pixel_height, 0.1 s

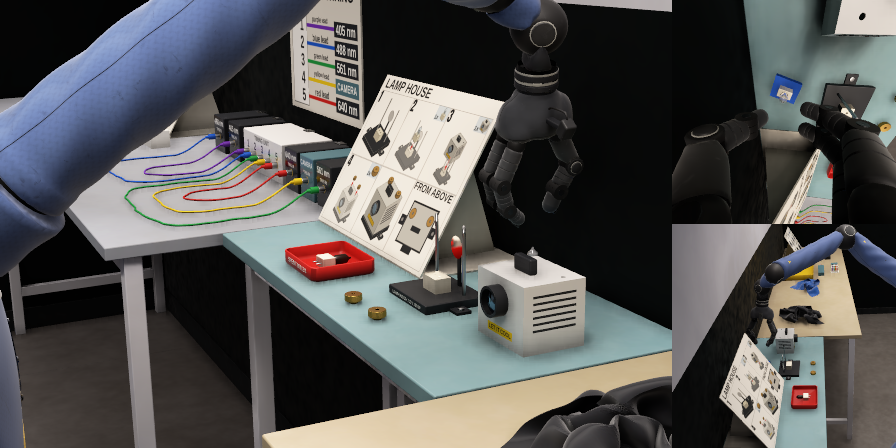R 270 387 1570, 1 98 21, -93 9 -36, 41, tips 0 -32 177, 15 31 178, -15 31 178. Base. Camera 525, -1 25 97, 100 3 0

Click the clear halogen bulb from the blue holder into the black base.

R533217117500499499500t500500500i500500500
